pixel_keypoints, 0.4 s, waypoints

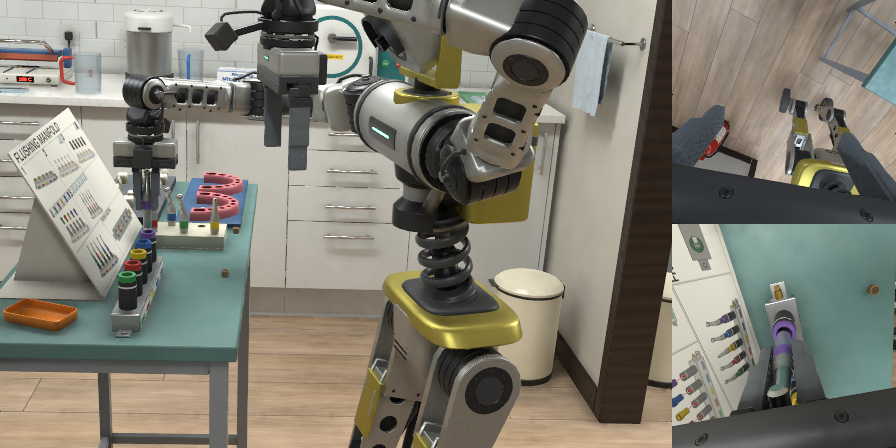R -353 -39 1641, -4 95 30, 100 3 6, 17. L -62 -91 1051, -5 95 30, -30 -30 90, 110. Base. Camera 626, 5 -95 -30

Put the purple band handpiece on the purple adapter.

R311381502307474502318474501 L451234500 B500500500
